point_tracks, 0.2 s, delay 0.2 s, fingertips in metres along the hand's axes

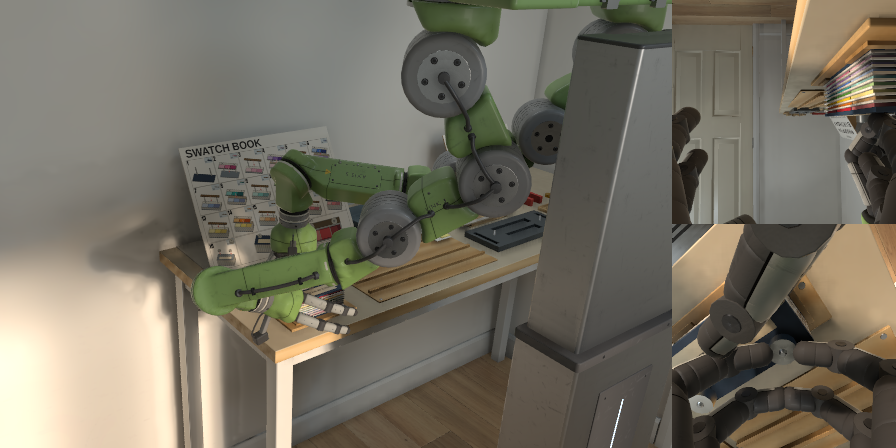R -90 129 1388, -5 89 45, -100 -2 -7, 13, tips 18 -15 130, 18 14 130, -18 5 130, -18 -5 130. L -25 152 1280, 68 17 71, -63 -36 69, 126, tips 19 71 147, 18 -72 147, -18 -71 147, -18 71 147. Base. Camera 711, 4 -92 -39
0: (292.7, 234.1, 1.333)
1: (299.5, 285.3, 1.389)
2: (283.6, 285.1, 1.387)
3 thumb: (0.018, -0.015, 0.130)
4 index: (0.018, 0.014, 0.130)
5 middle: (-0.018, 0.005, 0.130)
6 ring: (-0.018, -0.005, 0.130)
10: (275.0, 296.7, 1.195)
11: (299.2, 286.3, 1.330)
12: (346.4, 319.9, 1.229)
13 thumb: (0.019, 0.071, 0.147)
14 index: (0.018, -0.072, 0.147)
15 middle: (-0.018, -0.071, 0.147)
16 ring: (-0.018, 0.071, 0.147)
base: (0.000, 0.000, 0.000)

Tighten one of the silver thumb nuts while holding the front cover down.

0: (293.1, 234.4, 1.334)
1: (297.3, 285.9, 1.388)
2: (287.7, 285.2, 1.389)
3 thumb: (0.018, 0.001, 0.120)
4 index: (0.016, -0.009, 0.115)
5 middle: (-0.018, -0.017, 0.113)
6 ring: (-0.018, 0.016, 0.113)
10: (275.3, 298.4, 1.196)
11: (300.3, 289.6, 1.331)
12: (346.9, 320.6, 1.230)
13 thumb: (0.023, 0.068, 0.148)
